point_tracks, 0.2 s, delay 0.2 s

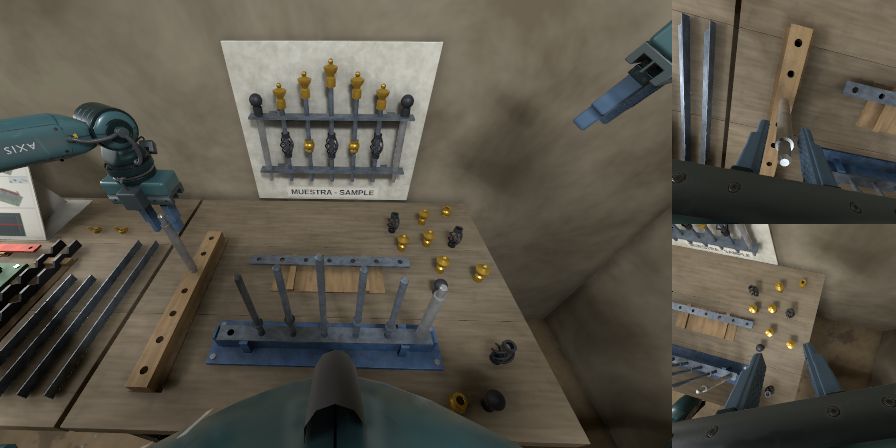R 376 -155 375, -18 41 90, 91 -29 31, 44. L -350 2 543, 0 72 69, 100 2 -2, 33. Base. Head 0 43. Camera 563, 0 -73 -69
0: (723.6, 23.6, 0.267)
1: (583.6, 118.5, 0.365)
2: (610.3, 111.4, 0.385)
10: (136.3, 174.8, 0.460)
11: (179.2, 224.1, 0.543)
12: (153.8, 223.6, 0.544)
base: (0.000, 0.000, 0.000)
head: (-0.002, 0.755)

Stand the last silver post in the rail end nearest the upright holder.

0: (723.7, 23.7, 0.267)
1: (583.7, 118.5, 0.365)
2: (610.3, 111.4, 0.385)
10: (136.4, 175.2, 0.460)
11: (171.5, 224.2, 0.543)
12: (161.7, 224.0, 0.544)
